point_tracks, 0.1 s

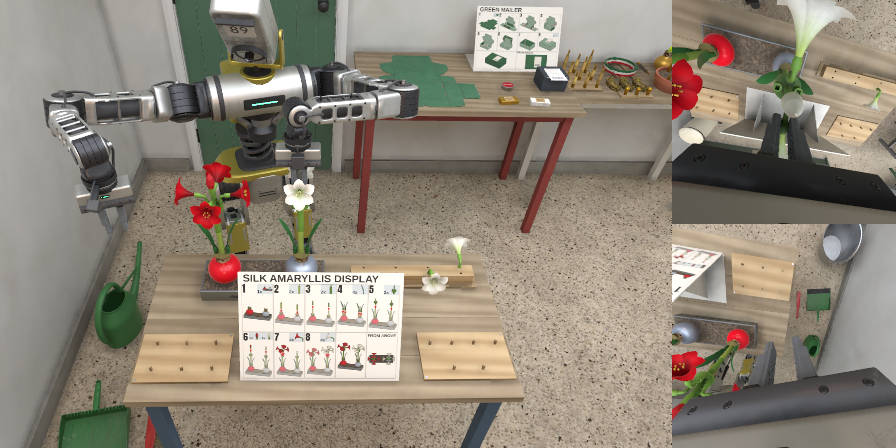R -505 5 1200, -3 73 68, -92 24 -30, 24. L -94 -93 1357, -1 83 56, 100 -1 3, 11. Base. Camera 1254, 3 -73 -68
0: (101.3, 184.2, 1.119)
1: (125.6, 222.8, 1.207)
2: (105.6, 227.4, 1.194)
10: (297.1, 145.2, 1.289)
11: (304.8, 187.1, 1.357)
12: (292.6, 187.2, 1.356)
base: (0.000, 0.000, 0.000)

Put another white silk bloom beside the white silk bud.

10: (297.0, 149.7, 1.296)
11: (302.5, 191.1, 1.364)
12: (294.8, 191.2, 1.363)
